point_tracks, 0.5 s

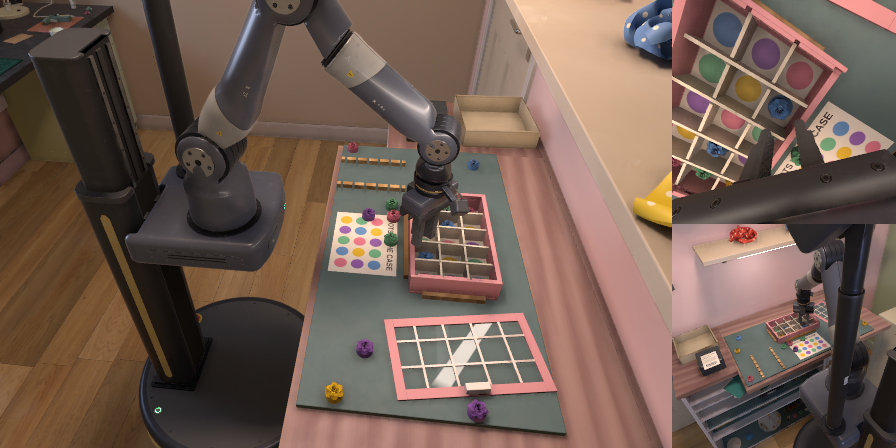R 174 24 966, -1 75 66, -75 43 -50, 28. Base. Camera 734, 0 -75 -66
0: (430.4, 187.3, 0.887)
1: (429.6, 230.0, 0.979)
2: (414.0, 240.5, 0.954)
base: (0.000, 0.000, 0.000)

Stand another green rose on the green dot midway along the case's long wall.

0: (399.2, 171.3, 0.925)
1: (398.9, 212.3, 1.020)
2: (388.3, 224.9, 0.990)
